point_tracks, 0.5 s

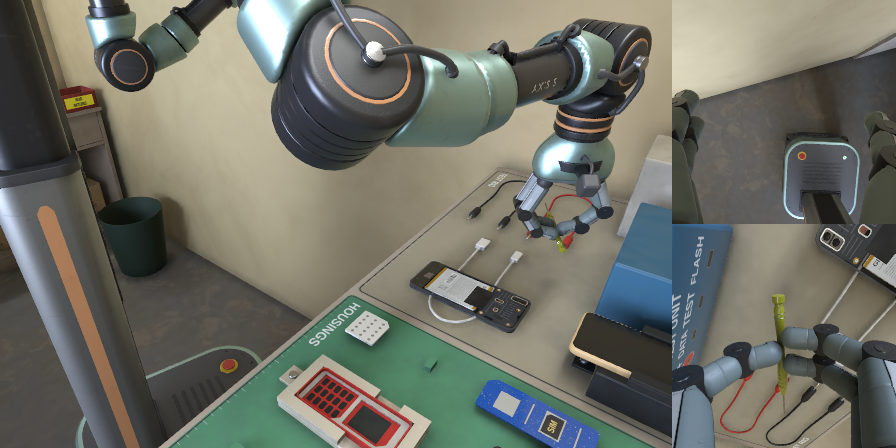R 298 13 611, 7 82 57, -99 -3 16, 0, tips 0 -10 130, 12 6 131, -12 6 131. L -107 -361 1070, 30 69 65, 55 43 -72, 126, tips 0 75 145, 12 -74 147, -12 -74 147. Base. Camera 398, 0 -86 -51
0: (573.6, 152.6, 0.543)
1: (560.6, 232.6, 0.610)
2: (545.0, 232.0, 0.613)
3: (0.000, -0.010, 0.130)
4: (0.012, 0.006, 0.131)
5: (-0.012, 0.006, 0.131)
10: (270.4, 22.6, 0.991)
11: (305.7, 78.3, 1.018)
12: (276.6, 66.5, 1.122)
13: (0.000, 0.075, 0.145)
14: (0.012, -0.074, 0.147)
15: (-0.012, -0.074, 0.147)
base: (0.000, 0.000, 0.000)

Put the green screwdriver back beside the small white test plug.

0: (572.2, 186.9, 0.573)
1: (555.3, 262.9, 0.635)
2: (541.3, 262.9, 0.635)
3: (0.000, 0.007, 0.118)
4: (0.012, -0.011, 0.118)
5: (-0.012, -0.012, 0.115)
10: (270.4, 22.6, 0.991)
11: (305.7, 78.2, 1.017)
12: (276.6, 66.5, 1.122)
